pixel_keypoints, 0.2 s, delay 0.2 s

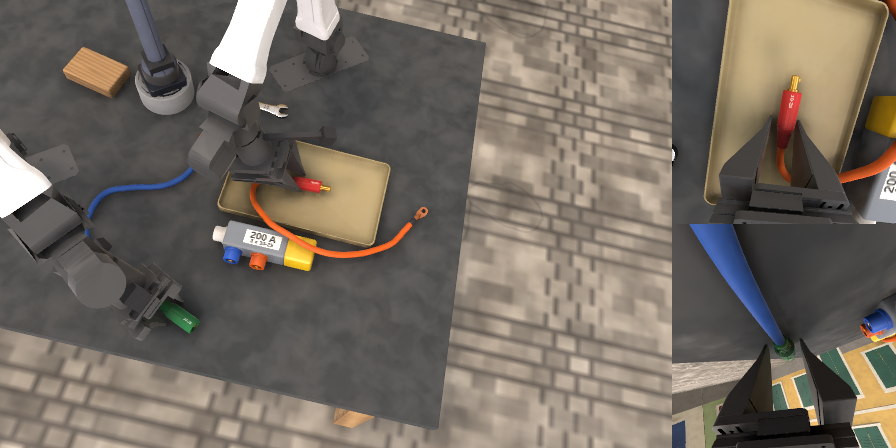R -263 133 846, 56 55 62, 56 -80 20, 40. L -66 -78 958, 27 44 86, -21 90 -39, 31. Camera 867, 10 -41 -91

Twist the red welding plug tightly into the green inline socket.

R269567498325638502338611496 L437375497459443502464421494
